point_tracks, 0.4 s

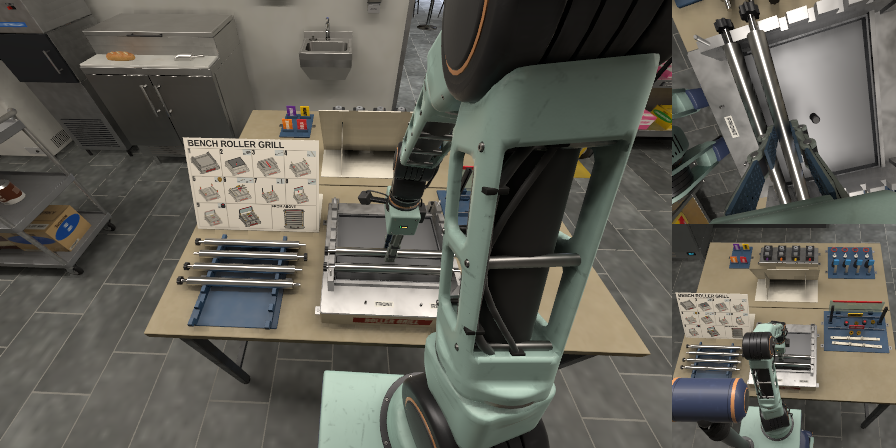R 141 69 699, 0 65 76, 4 -76 65, 24. Base. Head 3 50. Camera 715, 0 -65 -76
0: (397.2, 218.9, 0.608)
1: (389.6, 256.4, 0.685)
2: (388.2, 242.6, 0.713)
base: (0.000, 0.000, 0.000)
head: (0.052, 0.869)

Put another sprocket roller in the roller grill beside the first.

0: (396.5, 221.5, 0.615)
1: (388.9, 256.7, 0.695)
2: (387.8, 246.0, 0.717)
